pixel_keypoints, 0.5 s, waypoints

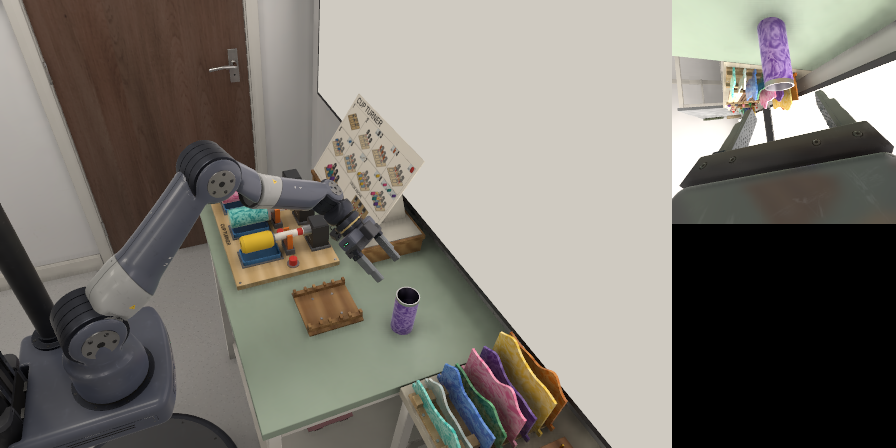R 123 102 1134, 66 75 2, 50 -46 74, 86. Base. Camera 977, 5 -76 -65

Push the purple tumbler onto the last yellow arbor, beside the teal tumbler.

R540543499565614482588576472 B500500500
